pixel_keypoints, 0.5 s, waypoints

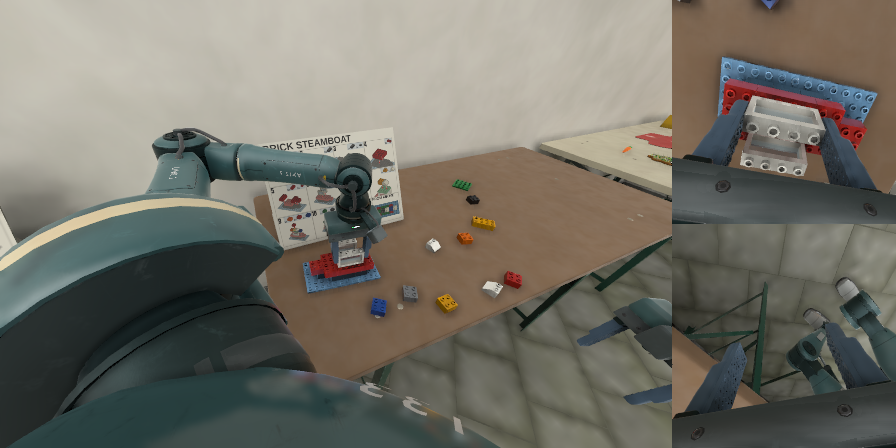R 452 235 368, -23 75 63, 7 65 -75, 72. L 35 72 532, 1 76 65, -97 16 -18, 63. Base. Head 50 40. Camera 1257, 0 -77 -64

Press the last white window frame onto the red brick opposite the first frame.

R859663502747668501802764501 L514490515499552515527544511 B500500500
